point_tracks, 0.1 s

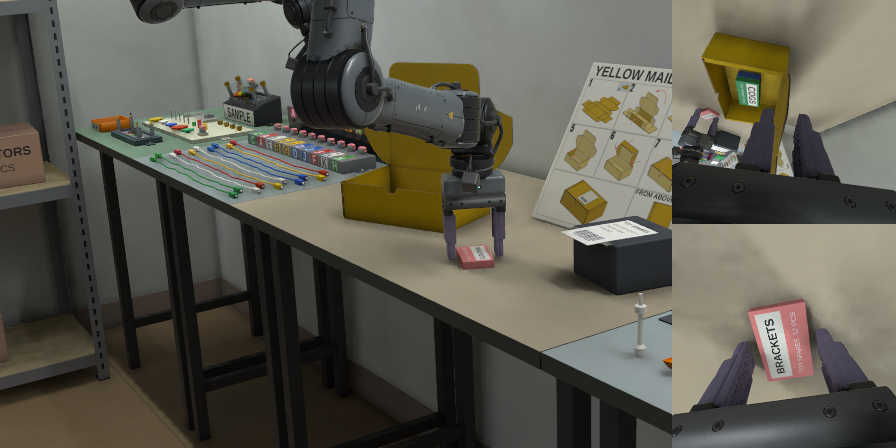R 222 40 1608, 7 96 27, -100 7 -1, 65. L 39 -255 2000, 49 86 -12, 62 -26 74, 23. Base. Camera 1327, -7 -96 -27
0: (471.5, 174.8, 1.575)
1: (500.2, 246.0, 1.608)
2: (447.3, 249.8, 1.607)
10: (324.9, 43.9, 2.014)
11: (361.1, 93.0, 2.016)
12: (347.9, 96.5, 1.984)
base: (0.000, 0.000, 0.000)

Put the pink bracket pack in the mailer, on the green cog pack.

0: (471.5, 176.3, 1.575)
1: (499.8, 247.4, 1.608)
2: (447.8, 251.2, 1.608)
